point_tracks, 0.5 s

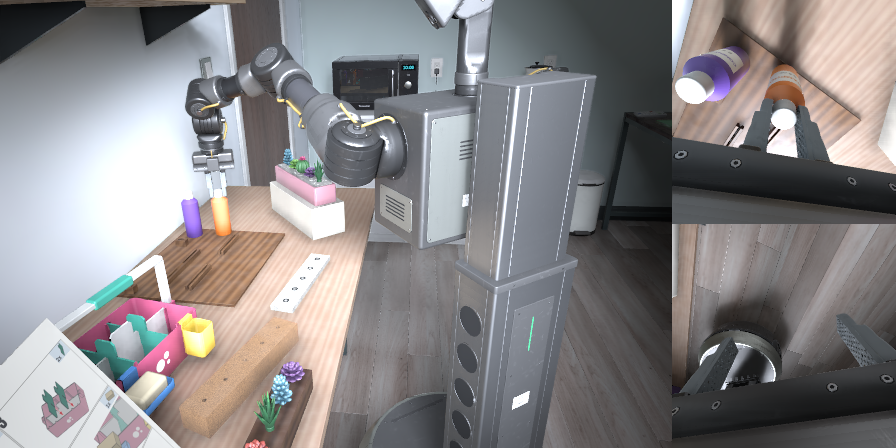R 455 -130 1673, 4 92 40, 90 -21 39, 110. L -344 -93 1405, 4 91 40, 98 -11 16, 25. Camera 604, -4 -92 -40
0: (468.7, 151.9, 1.625)
1: (451.2, 189.0, 1.647)
2: (480.7, 182.3, 1.698)
10: (211.3, 151.1, 1.357)
11: (224.9, 190.5, 1.409)
12: (209.1, 192.0, 1.402)

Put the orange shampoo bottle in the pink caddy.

10: (203.1, 136.7, 1.306)
11: (216.8, 177.7, 1.361)
12: (201.9, 180.0, 1.347)
